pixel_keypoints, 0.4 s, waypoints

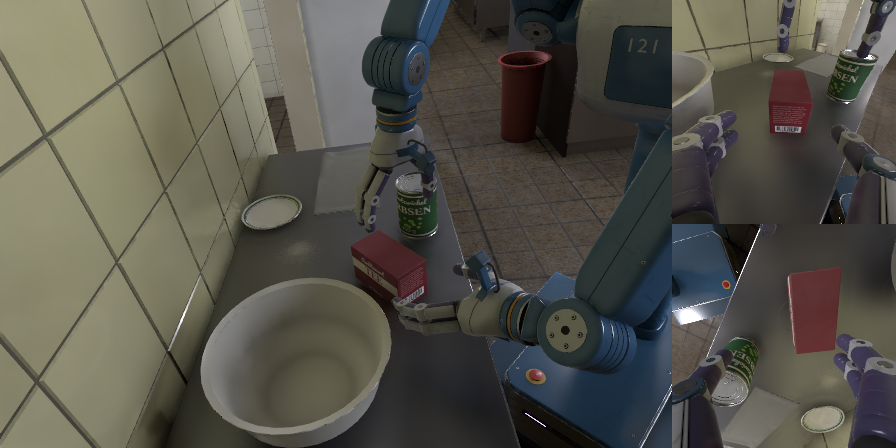R 104 -32 754, 10 79 61, -84 39 -38, 114, tips 0 -66 146, 12 65 147, -12 64 147. L 145 98 667, -48 -8 87, 80 -44 40, 104, tips 0 61 145, 12 -60 147, -12 -60 147. Camera 1335, -15 -81 -57

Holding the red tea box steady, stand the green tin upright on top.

R583325577610395573548434589t500500500i500500500m500501500 L659626500625566502564629499t500500500i500500500m500500500
